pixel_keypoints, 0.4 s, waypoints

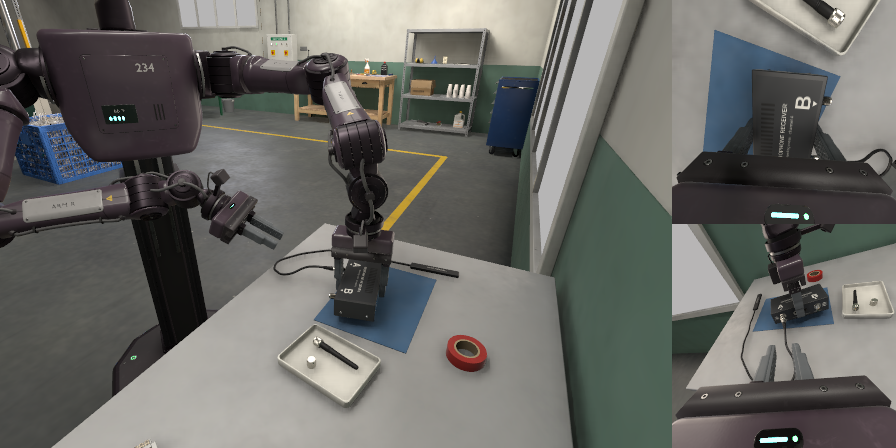R -131 30 743, 87 49 8, -27 60 -76, 22. L 49 124 696, -1 90 44, -97 -11 20, 75. Camera 457, 1 -90 -44

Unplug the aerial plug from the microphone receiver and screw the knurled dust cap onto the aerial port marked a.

R388478500 L525523511493594514553608506
